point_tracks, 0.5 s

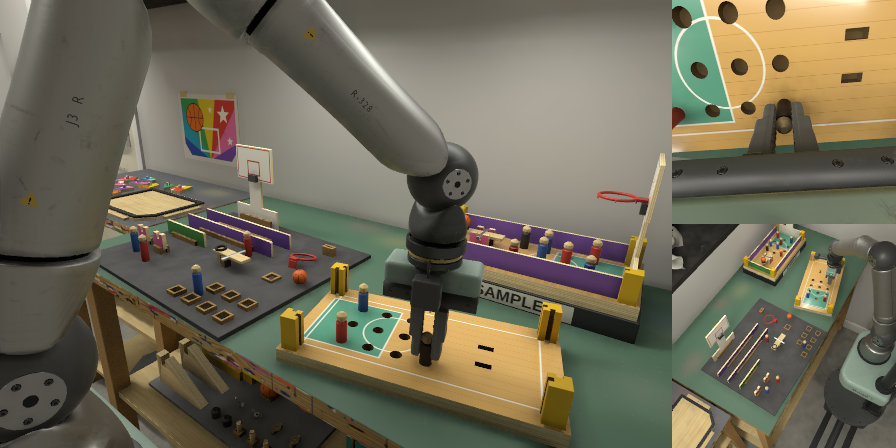R 117 158 532, 0 94 33, 92 13 -38, 15. Base. Camera 1221, 1 -94 -33
0: (433.2, 260.4, 0.492)
1: (412.4, 341.8, 0.538)
2: (439.1, 348.4, 0.525)
base: (0.000, 0.000, 0.000)

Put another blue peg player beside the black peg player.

0: (433.8, 253.7, 0.489)
1: (406.4, 334.6, 0.539)
2: (446.5, 344.2, 0.519)
